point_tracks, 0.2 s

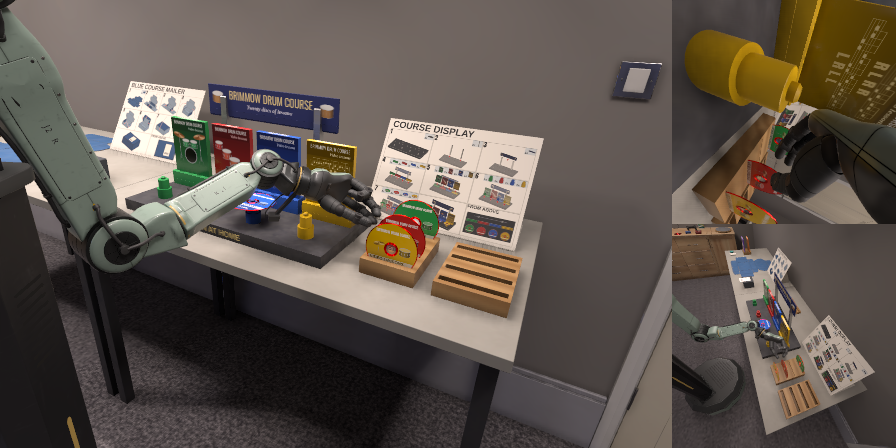R 76 -14 983, 79 56 -25, 47 -30 83, 22, tips 20 36 148, 31 77 150, 8 77 150, -13 48 80. Base. Camera 485, 4 -91 -41
0: (327.0, 189.2, 1.012)
1: (364.0, 219.7, 0.965)
2: (371.3, 214.5, 1.000)
3: (0.020, 0.036, 0.148)
4: (0.031, 0.077, 0.150)
5: (0.008, 0.077, 0.150)
6: (-0.013, 0.048, 0.080)
base: (0.000, 0.000, 0.000)

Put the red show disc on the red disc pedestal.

0: (328.0, 190.4, 1.012)
1: (365.1, 220.9, 0.965)
2: (372.3, 215.7, 0.999)
5: (0.008, 0.076, 0.150)
6: (-0.013, 0.049, 0.080)
base: (0.000, 0.000, 0.001)
